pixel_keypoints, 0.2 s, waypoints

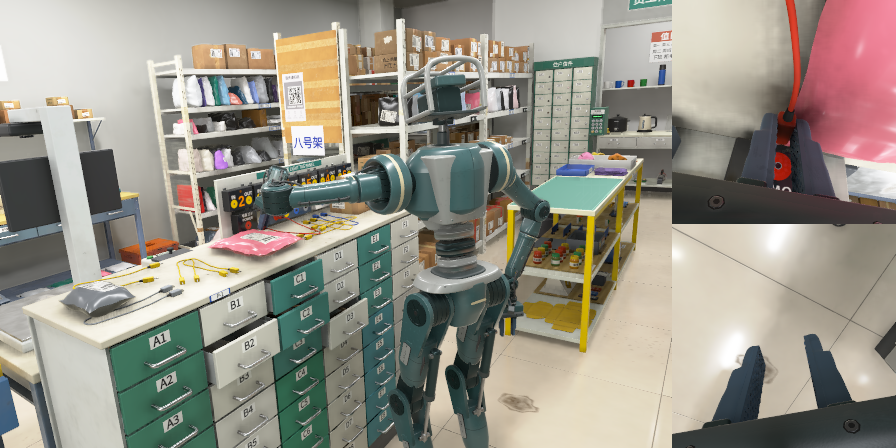R 680 430 1972, 7 97 24, -100 8 -4, 34. L -264 5 1797, -31 82 48, -60 22 -77, 13. Base. Camera 1515, -6 -97 -24

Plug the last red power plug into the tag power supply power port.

R669618500 L434459502423502505428500500
